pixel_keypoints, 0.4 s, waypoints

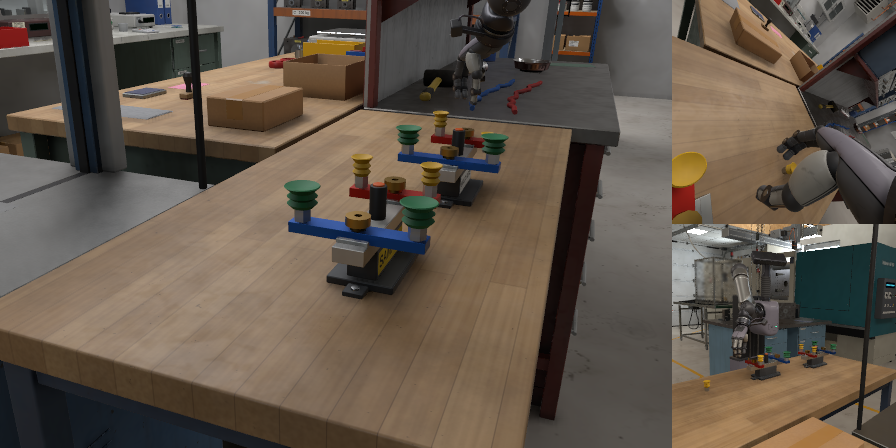R 238 -233 1111, -2 93 36, -18 -36 92, 45, tips 13 10 104, 20 68 105, 6 69 105, -8 34 55. Base. Camera 1204, 2 -93 -37

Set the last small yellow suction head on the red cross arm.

R670235600664333597661323596t500500500i500500500m500500500r500500500 B500500500
